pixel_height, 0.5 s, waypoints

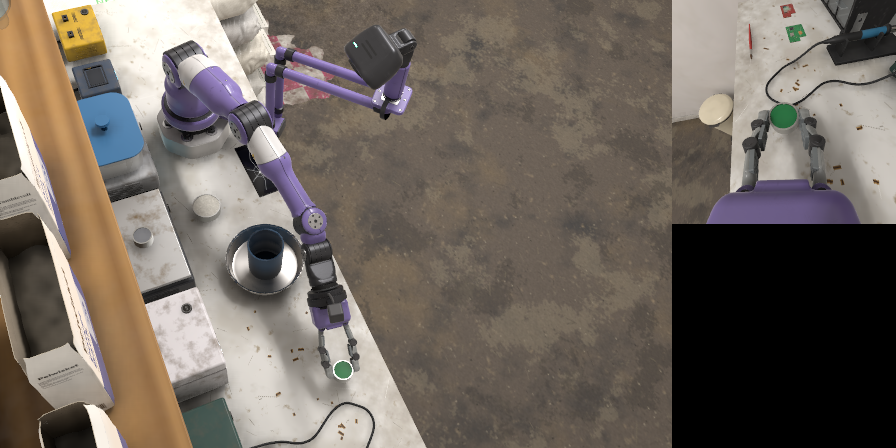R 126 1168 384, 26 53 -81, -96 4 -28, 34. Camera 1225, 9 86 50, 100 -10 0

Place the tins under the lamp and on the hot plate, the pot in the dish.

R280346064500565500491
